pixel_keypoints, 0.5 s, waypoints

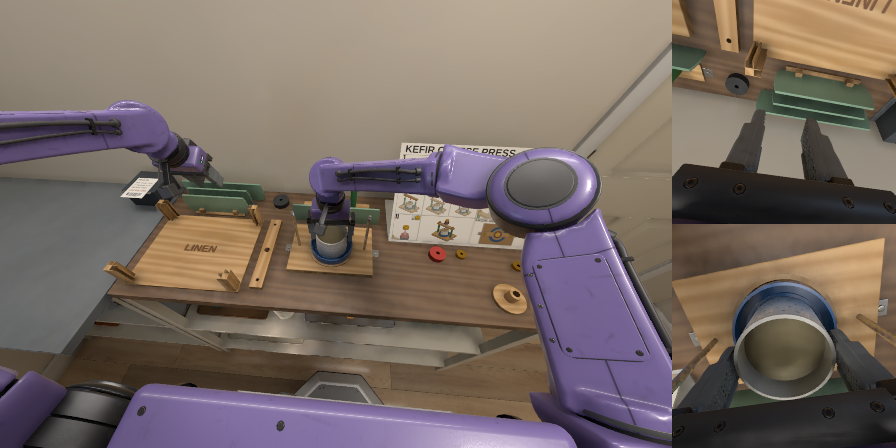R -12 29 642, 0 63 78, -100 -5 5, 94. L -329 -113 582, 3 25 97, -100 -6 5, 40. Base. Camera 603, 0 -63 -78

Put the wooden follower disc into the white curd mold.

R495437391 L340396500 B500500500
